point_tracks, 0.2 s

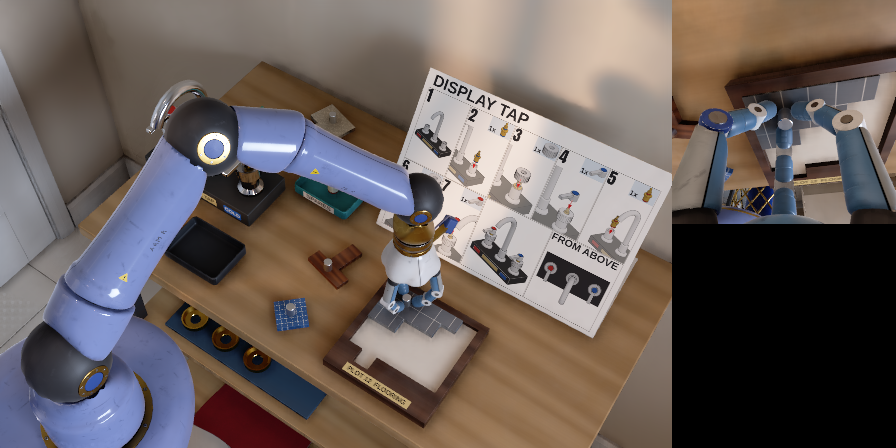R 117 121 1386, 1 62 78, 26 76 -60, 19, tips 0 -17 146, 14 9 146, -16 9 146. Base. Camera 1212, 0 -61 -79
0: (410.5, 253.1, 1.292)
1: (402.3, 287.0, 1.398)
2: (409.6, 306.0, 1.375)
3: (0.000, -0.017, 0.146)
4: (0.014, 0.009, 0.146)
5: (-0.016, 0.009, 0.146)
base: (0.000, 0.000, 0.000)

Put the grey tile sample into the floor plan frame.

0: (410.6, 252.4, 1.291)
1: (401.5, 284.0, 1.400)
2: (410.7, 307.8, 1.370)
3: (0.000, -0.021, 0.146)
4: (0.020, 0.011, 0.146)
5: (-0.021, 0.012, 0.147)
